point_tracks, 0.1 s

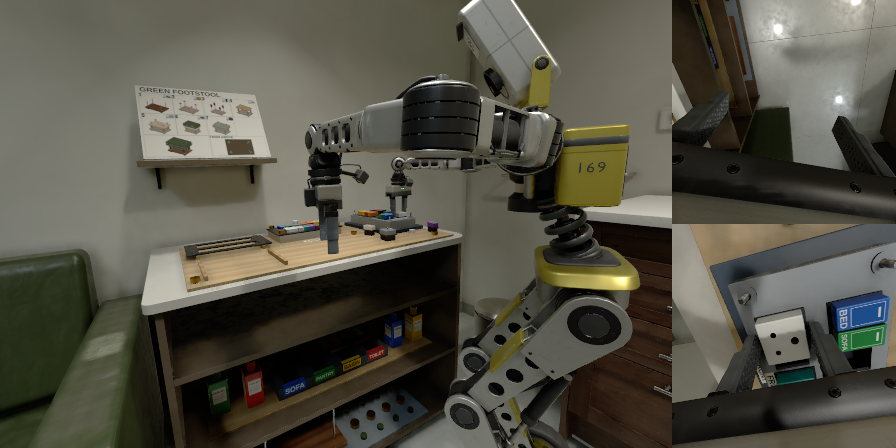R 275 -50 1311, 4 98 18, -84 13 -53, 53. L -16 36 639, 4 98 18, 18 17 -97, 110. Base. Camera 1075, -4 -98 -18
0: (397.6, 184.0, 1.290)
1: (403.7, 210.6, 1.331)
2: (391.6, 212.5, 1.292)
10: (324.6, 183.3, 0.618)
11: (332.5, 247.3, 0.576)
12: (323.2, 233.7, 0.702)
base: (0.000, 0.000, 0.000)

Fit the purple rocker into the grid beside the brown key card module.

0: (397.6, 180.6, 1.287)
1: (403.8, 207.4, 1.327)
2: (391.6, 209.2, 1.289)
